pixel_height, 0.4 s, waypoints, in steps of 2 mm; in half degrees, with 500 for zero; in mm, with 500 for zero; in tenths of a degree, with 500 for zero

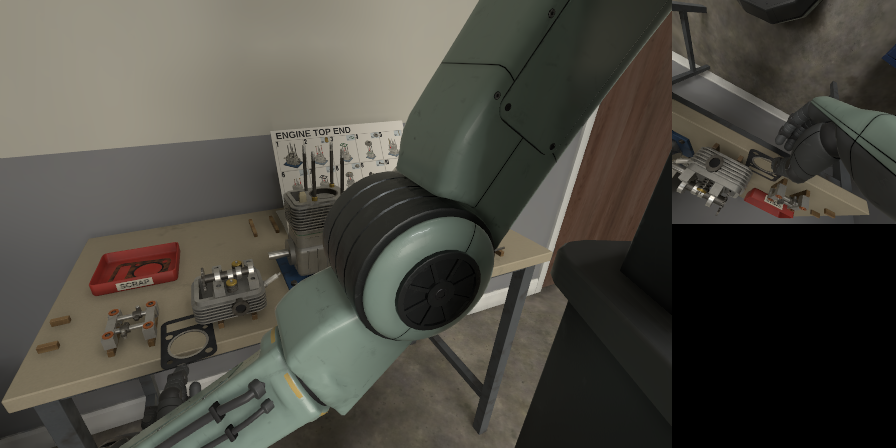R -240 456 364, -19 0 98, 0 100 0, 22, tips 20 36 148, 31 76 150, 8 77 149, -14 48 80. Base. Camera 1218, -1 45 90, 100 1 0

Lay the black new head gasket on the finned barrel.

R188362381500500500501t500500500i500500500m500500500r500500500 B500500500
